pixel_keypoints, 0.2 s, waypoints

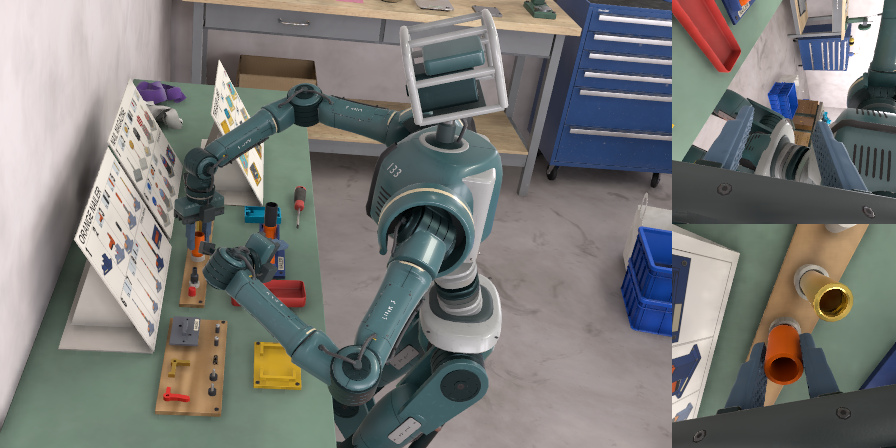R -331 43 2131, -11 87 49, 77 -24 59, 30. L -124 68 1777, 36 -5 93, 51 -83 -24, 55. Base. Camera 1961, 11 -87 -48

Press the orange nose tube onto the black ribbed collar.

R364460500358527504366523496 L410558500 B500500500
